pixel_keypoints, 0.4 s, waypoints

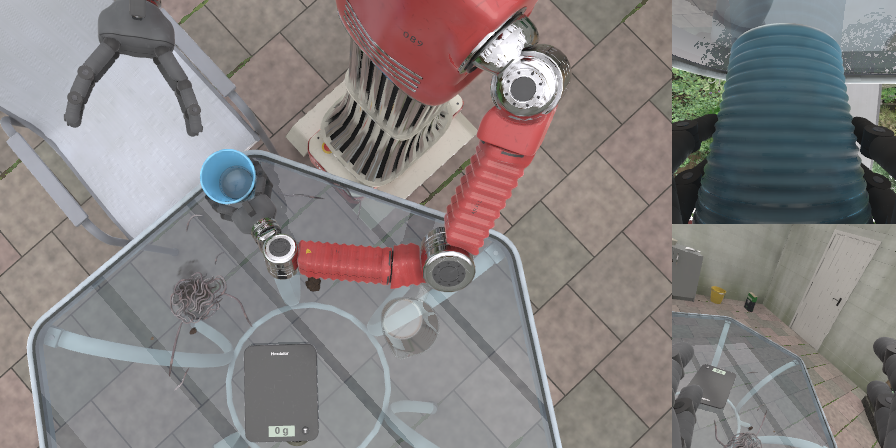R -263 -137 636, -2 100 3, -91 0 -41, 126, tips 18 -74 147, 18 74 147, -18 74 147, -18 -74 147. L -232 -97 1099, -52 -69 50, -81 58 -4, 90, tips 19 54 147, 18 -53 147, -18 -57 147, -18 56 147. Camera 1164, -1 -8 -100

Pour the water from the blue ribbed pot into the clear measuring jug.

R302207500 L421489481379454481414417481t500463495i500554488m500554491r500445490
